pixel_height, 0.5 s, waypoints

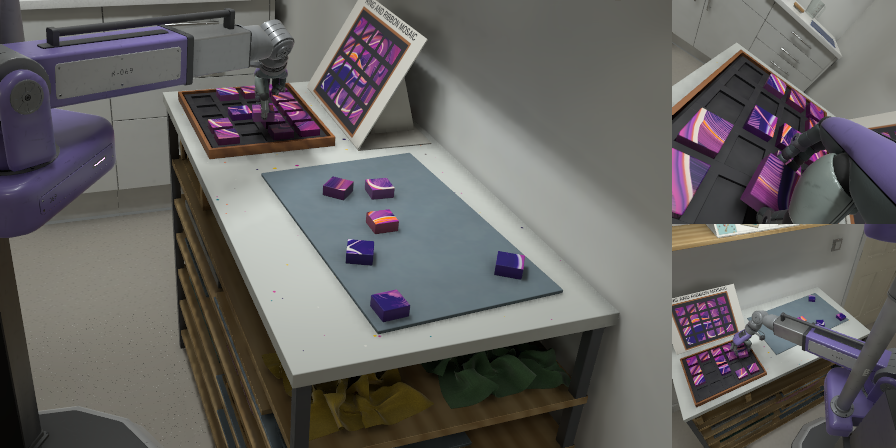R -132 744 1814, 1 100 0, -15 0 99, 45, tips 16 16 122, 24 75 123, 7 75 123, -8 29 64, -17 31 57. Base. Camera 827, 3 50 87, 100 -5 0

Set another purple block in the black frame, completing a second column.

R246108065500479501485t502524494i499487498m500488497r500500499l500500501 B500500500
